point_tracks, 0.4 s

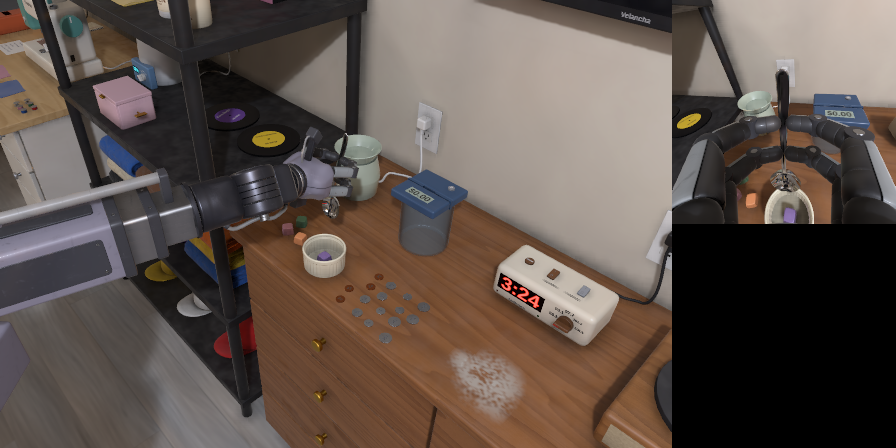R 7 -107 1040, 52 -23 82, 82 41 -40, 4, tips 18 -10 131, 18 10 130, -18 8 130, -18 -10 131. Camera 782, 0 -78 -62
0: (302.5, 176.9, 0.941)
1: (333.5, 164.1, 1.045)
2: (343.8, 168.7, 1.035)
3: (0.018, -0.010, 0.131)
4: (0.018, 0.010, 0.130)
5: (-0.018, 0.008, 0.130)
6: (-0.018, -0.010, 0.131)

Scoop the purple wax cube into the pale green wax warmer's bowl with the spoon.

0: (303.4, 193.9, 0.963)
1: (334.3, 180.2, 1.066)
2: (342.8, 184.1, 1.058)
3: (0.018, -0.007, 0.129)
4: (0.018, 0.005, 0.129)
5: (-0.018, 0.005, 0.129)
6: (-0.018, -0.004, 0.127)
